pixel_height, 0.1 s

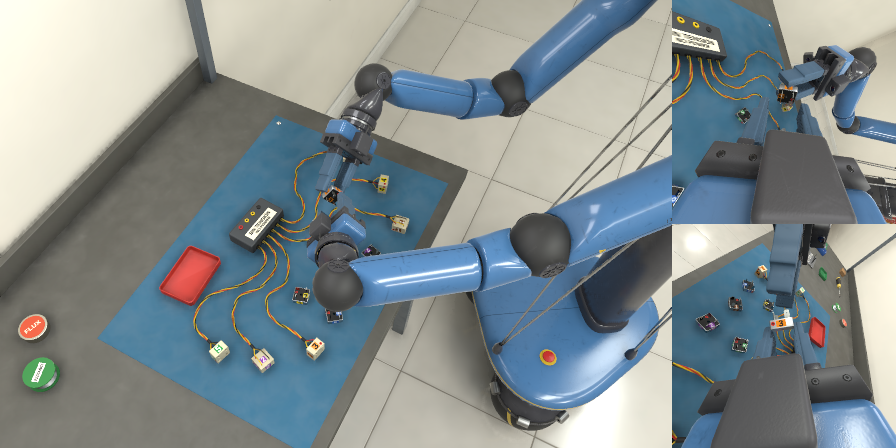R -3 873 665, -37 41 -83, -70 -71 -4, 28. L 5 857 606, -2 42 91, 67 -67 32, 42. Camera 1011, 1 83 56, 100 -1 0

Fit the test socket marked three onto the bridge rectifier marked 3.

R329188140500502496472 L331230145485497504500
